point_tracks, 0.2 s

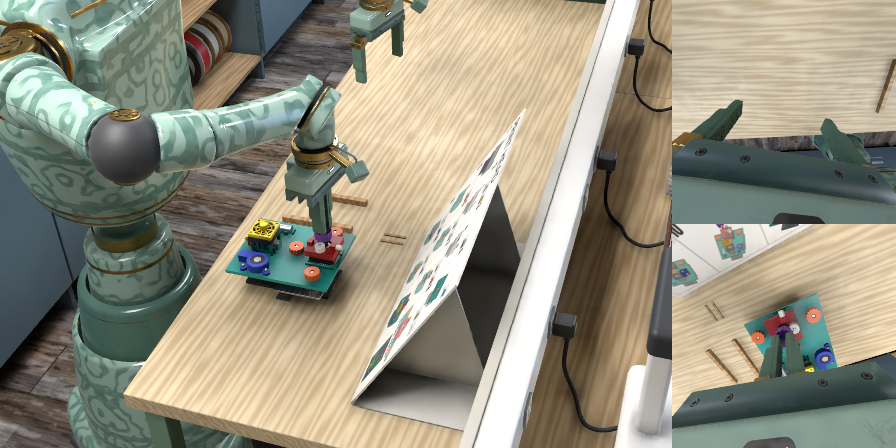R -22 -2 1519, 6 79 61, -50 56 -66, 7. L 83 -307 1863, 7 79 61, -60 52 -61, 110. Base. Camera 1055, -6 -79 -61
0: (315.2, 157.7, 1.445)
1: (325.5, 216.9, 1.528)
2: (316.6, 226.6, 1.510)
10: (375.8, 3.4, 1.789)
11: (358.7, 76.5, 1.823)
12: (397.8, 47.6, 1.902)
base: (0.000, 0.000, 0.000)

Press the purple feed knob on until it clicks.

0: (309.5, 155.7, 1.434)
1: (321.7, 213.4, 1.520)
2: (309.6, 227.3, 1.494)
10: (375.7, 3.5, 1.790)
11: (358.6, 76.5, 1.823)
12: (397.7, 47.7, 1.902)
